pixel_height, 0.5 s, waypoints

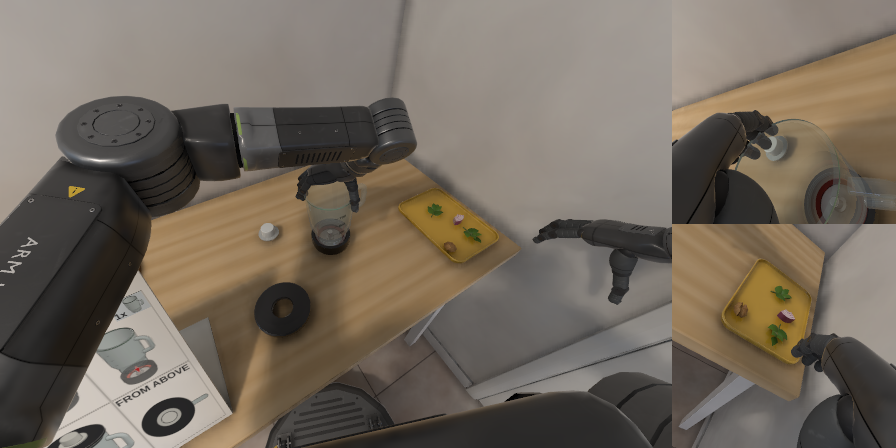R 451 421 255, 0 100 0, -42 0 91, 96, tips 15 -25 116, 21 119 116, 4 120 118, -12 119 114, -28 116 93. L -10 384 406, 0 100 2, 87 1 -49, 96, tips 16 8 123, 22 -116 118, 4 -111 125, -12 -106 122, -28 -103 103. Base. Head -10 49. Camera 543, 0 76 65, 100 0 0

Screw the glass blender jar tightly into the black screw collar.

R571266123500500500500t500500499i500499500m500500500r500501499l500501499 L328201153500616501496t495469501i498529508m501524502r502507502l500499500 B500500500
